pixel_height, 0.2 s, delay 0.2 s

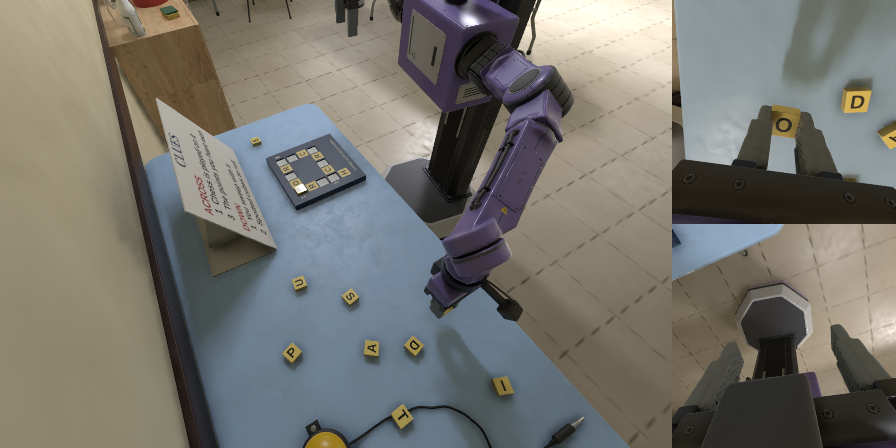R 9 426 1070, 0 100 0, -33 0 94, 94. L 180 614 253, 0 100 0, -85 0 -52, 27. Base. Camera 673, -4 80 60, 100 5 0

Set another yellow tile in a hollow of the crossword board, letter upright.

R345024247 L441301062500497500474
